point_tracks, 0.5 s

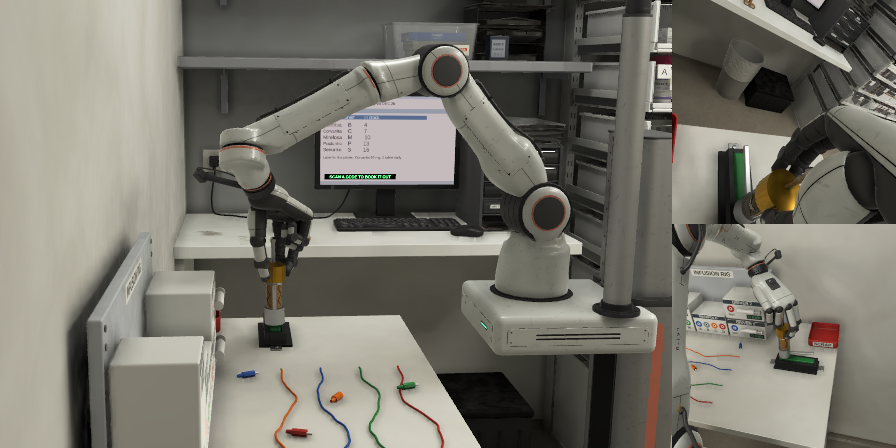R -129 93 1793, 0 98 18, 48 -16 86, 41, tips 21 35 177, 34 98 178, 9 97 178, -14 61 79, -31 59 72. Camera 1460, 1 -98 -18
0: (271.9, 210.8, 1.772)
1: (264.8, 270.7, 1.767)
2: (280.8, 264.8, 1.820)
3: (0.021, 0.035, 0.177)
4: (0.034, 0.098, 0.178)
5: (0.009, 0.097, 0.178)
6: (-0.014, 0.061, 0.079)
7: (-0.031, 0.059, 0.072)

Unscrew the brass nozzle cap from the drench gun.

0: (272.2, 210.2, 1.771)
1: (277.7, 269.4, 1.774)
2: (268.1, 264.8, 1.814)
3: (0.023, 0.053, 0.172)
4: (0.032, 0.090, 0.176)
5: (0.009, 0.090, 0.176)
6: (-0.015, 0.061, 0.080)
7: (-0.030, 0.059, 0.073)
